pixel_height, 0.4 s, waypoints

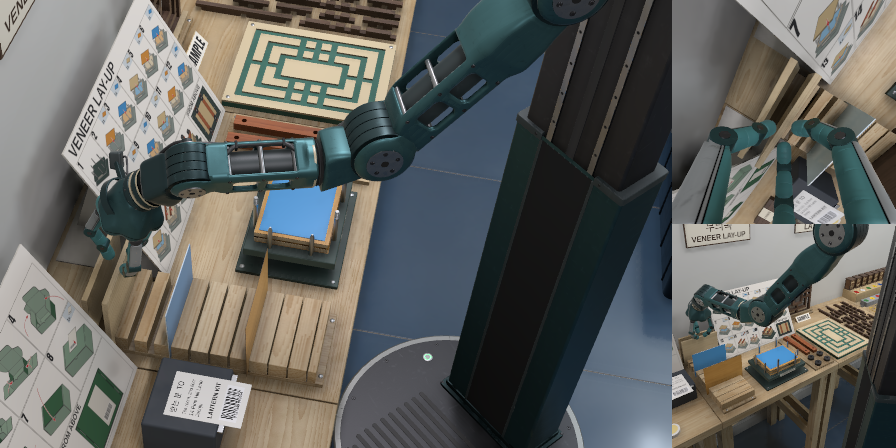R -230 1334 1084, -17 98 3, 97 18 -16, 23, tips 0 -20 152, 17 10 152, -17 10 153. Base. Camera 1487, 5 75 66, 100 -7 0

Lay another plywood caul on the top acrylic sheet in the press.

R123263132499501500491t500505500i496498500m505497500 B500500500
